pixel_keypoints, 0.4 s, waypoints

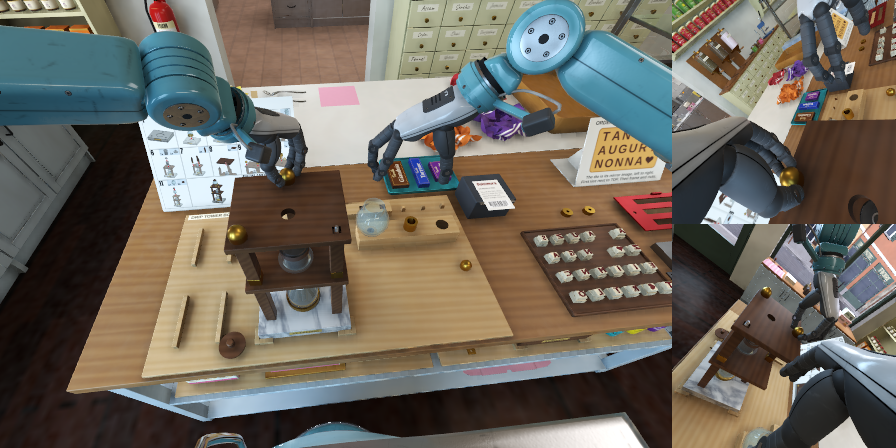R 117 -80 474, -1 63 78, -99 -13 10, 90, tips 15 -7 124, 23 96 127, 7 100 125. L -84 -84 496, 1 61 79, -50 69 -52, 20, tips 15 -30 124, 24 -65 125, 6 -65 125. Base. Camera 1440, 0 -63 -78

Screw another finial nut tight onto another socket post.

R590317501608429500536418501t500501500i501504498m500500500 L435325500443429510455419487t499488496i499506498m500506497
